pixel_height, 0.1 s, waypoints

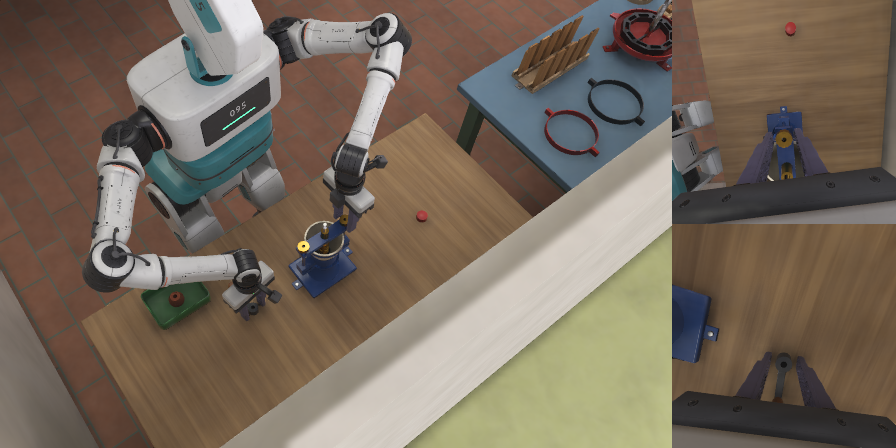R -154 1531 605, 0 100 0, -69 0 -73, 46. L 78 1345 771, 0 100 0, 66 0 -75, 39. Base. Camera 1546, 4 87 49, 100 -4 0

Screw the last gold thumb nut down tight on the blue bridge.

R252307015500500500500 L344219202500496500461 B500500499
